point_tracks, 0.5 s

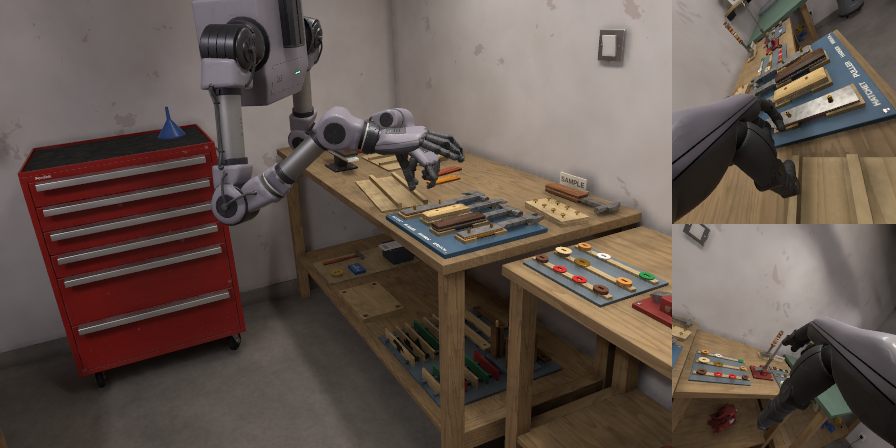R 205 -113 1148, 63 72 29, 77 -53 -35, 96, tips 15 -12 123, 26 105 124, 5 106 125, -16 106 122, -40 102 103. L 272 -116 1716, 9 93 36, -65 -22 73, 27, tips 15 -17 109, 23 -75 110, 5 -43 74, -11 -40 66, -27 -37 59. Base. Camera 606, -8 -93 -36
0: (398.9, 124.0, 1.113)
1: (410.5, 184.1, 1.168)
2: (456.9, 152.5, 1.127)
3: (0.015, -0.012, 0.123)
4: (0.026, 0.105, 0.124)
5: (0.005, 0.106, 0.125)
6: (-0.016, 0.106, 0.122)
7: (-0.040, 0.102, 0.103)
10: (421.4, 148.1, 1.672)
11: (416.8, 184.5, 1.733)
12: (428.4, 187.1, 1.699)
13: (0.015, -0.017, 0.109)
14: (0.023, -0.075, 0.110)
15: (0.005, -0.043, 0.074)
16: (-0.011, -0.040, 0.066)
17: (-0.027, -0.037, 0.059)
base: (0.000, 0.000, 0.000)

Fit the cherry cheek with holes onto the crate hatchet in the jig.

0: (398.9, 124.1, 1.113)
1: (410.5, 184.1, 1.168)
2: (456.9, 152.5, 1.128)
10: (426.6, 141.7, 1.742)
11: (422.0, 176.9, 1.803)
12: (433.3, 179.3, 1.769)
13: (0.015, -0.017, 0.108)
17: (-0.027, -0.038, 0.059)
